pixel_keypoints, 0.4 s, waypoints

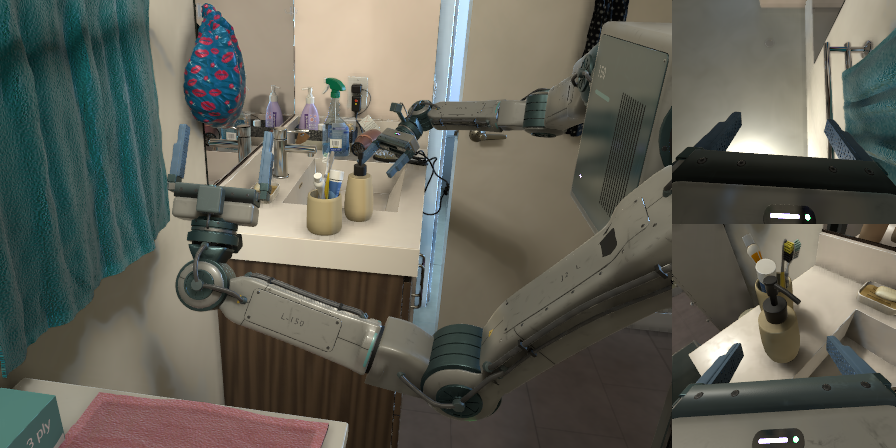R 109 -156 1532, -66 71 -24, -62 -33 72, 110. L -156 -122 795, 10 -99 10, -99 -10 6, 110. Camera 597, 2 -92 -40

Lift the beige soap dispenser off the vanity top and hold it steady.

R562379483547433484518412489 L379495500345364500435376500
